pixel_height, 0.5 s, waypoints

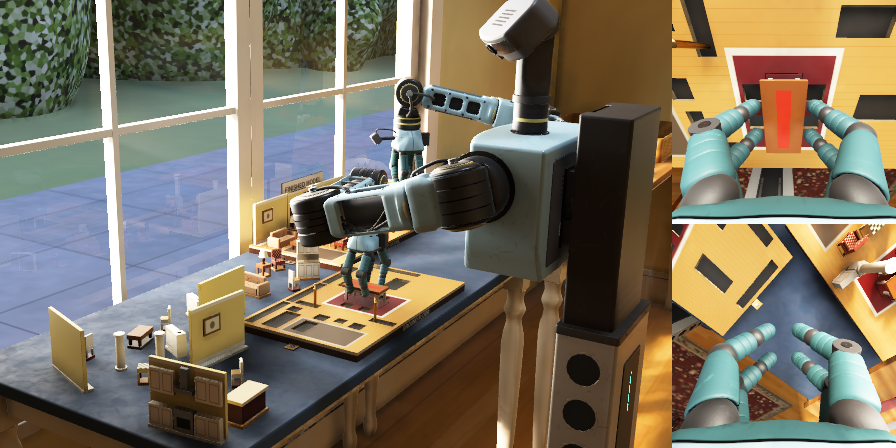R 175 470 2073, 0 100 0, -24 0 97, 16, tips 19 -17 131, 19 16 131, -19 16 131, -19 -17 131. L 72 627 1784, 0 100 0, 54 0 84, 47, tips 19 32 131, 19 -32 131, -19 -32 131, -19 32 131. Base. Camera 671, 0 27 96, 100 -1 0

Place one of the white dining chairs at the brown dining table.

R405183201500500500501t500500500i500500500m500501500r500500500 L359273076500483500502t500501500i500500500m500500500r500500500 B500500500
